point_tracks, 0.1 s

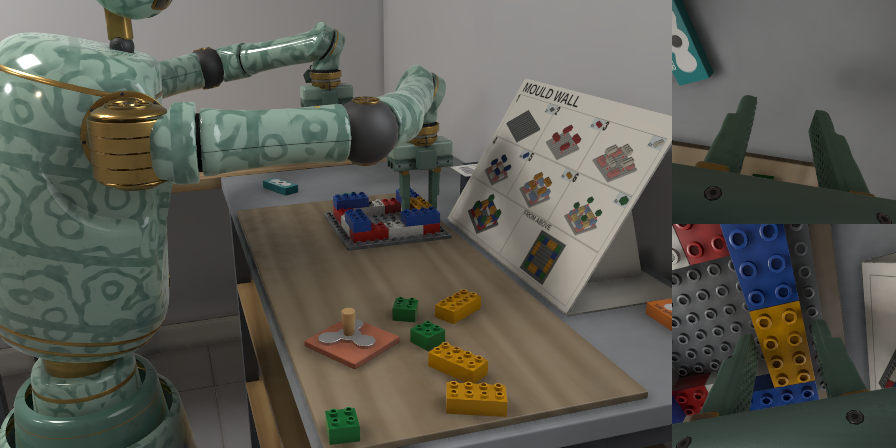R 155 -37 1280, 4 94 34, 97 -11 20, 41. L -16 -191 1549, 4 94 33, 97 -11 20, 41. Base. Camera 459, -3 -94 -34
0: (418.6, 139.7, 1.240)
1: (402.5, 204.7, 1.274)
2: (433.8, 201.2, 1.287)
10: (325.3, 84.5, 1.509)
11: (341.0, 137.1, 1.556)
12: (314.4, 139.5, 1.543)
base: (0.000, 0.000, 0.000)

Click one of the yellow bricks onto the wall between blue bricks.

0: (418.8, 139.4, 1.240)
1: (402.7, 204.5, 1.274)
2: (434.0, 201.1, 1.286)
10: (325.3, 84.5, 1.509)
11: (341.0, 137.1, 1.555)
12: (314.3, 139.5, 1.543)
